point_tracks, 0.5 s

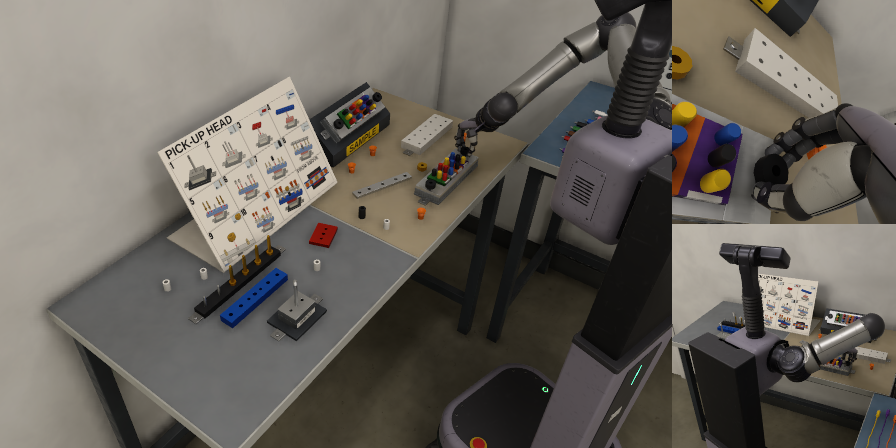R 352 -202 1669, 0 77 64, -44 -57 69, 19, tips 12 22 105, 20 54 105, 5 54 105, -8 34 53. Base. Camera 1833, 0 -76 -65
0: (470.6, 109.7, 1.592)
1: (468.6, 152.3, 1.656)
2: (460.2, 145.2, 1.683)
3: (0.012, 0.022, 0.105)
4: (0.020, 0.054, 0.105)
5: (0.005, 0.054, 0.105)
6: (-0.008, 0.034, 0.053)
base: (0.000, 0.000, 0.000)

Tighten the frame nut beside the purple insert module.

0: (470.9, 109.5, 1.591)
1: (461.9, 149.9, 1.663)
2: (467.3, 146.7, 1.675)
3: (0.015, 0.044, 0.097)
4: (0.018, 0.042, 0.101)
5: (0.005, 0.045, 0.102)
6: (-0.008, 0.034, 0.050)
